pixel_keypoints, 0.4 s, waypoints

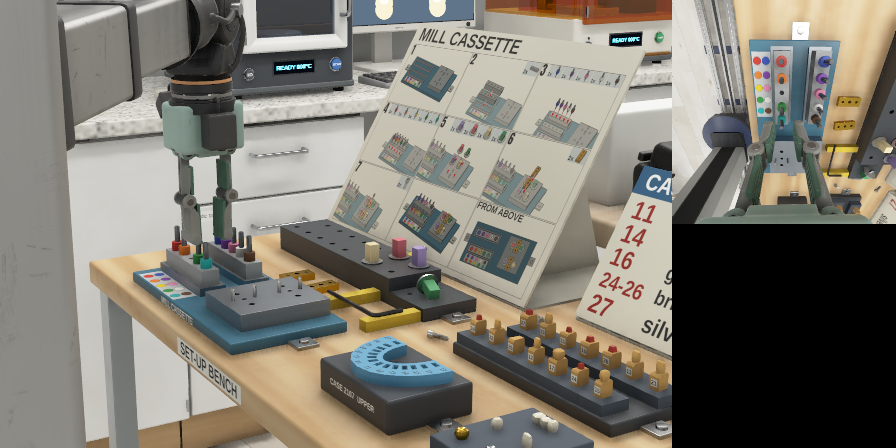R -138 2 1198, 1 97 26, 84 -15 52, 23. Camera 390, -1 -97 -25

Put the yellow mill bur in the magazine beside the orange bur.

R428304521429472518448457530
